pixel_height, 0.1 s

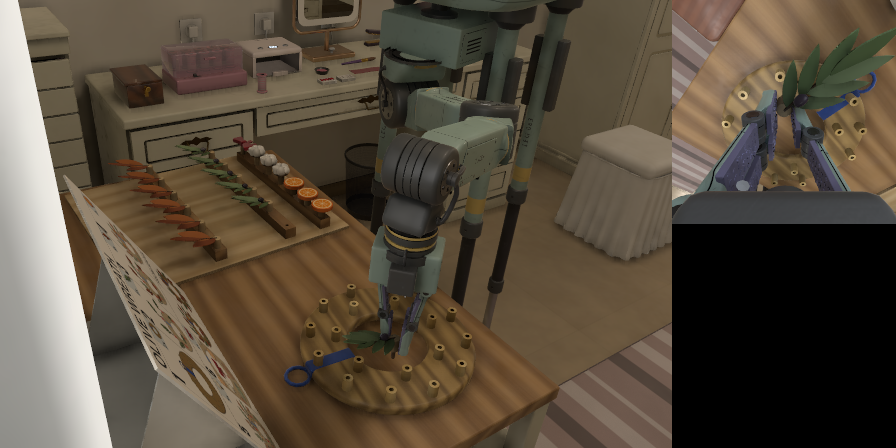R 109 547 618, -1 100 1, -97 -1 24, 14. Base. Camera 672, 3 52 85, 100 -5 0

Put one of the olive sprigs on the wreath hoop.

R396338118499500499487 B500500500
